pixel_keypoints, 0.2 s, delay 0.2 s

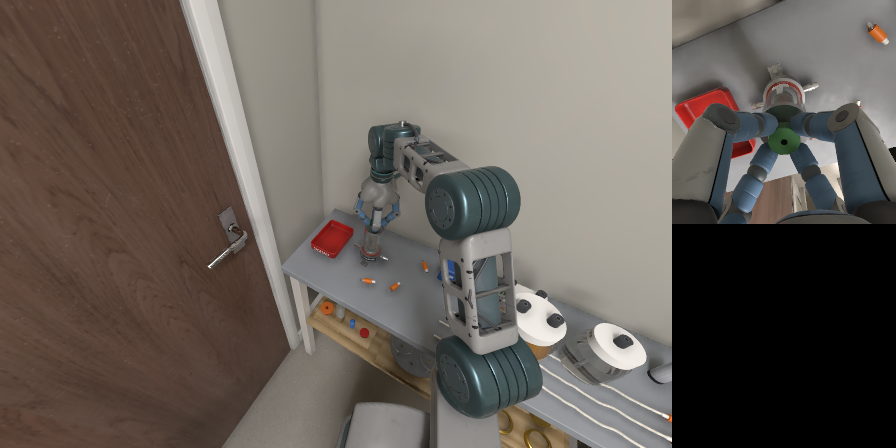R 117 -9 800, 0 70 71, -12 71 -70, 25, tips 0 -22 157, 22 0 157, 0 22 157, -22 0 157. Base. Camera 723, 0 -70 -71

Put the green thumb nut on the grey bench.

R545436471541480468540491481t500514494i479500489m500479489r521500489 B500500500
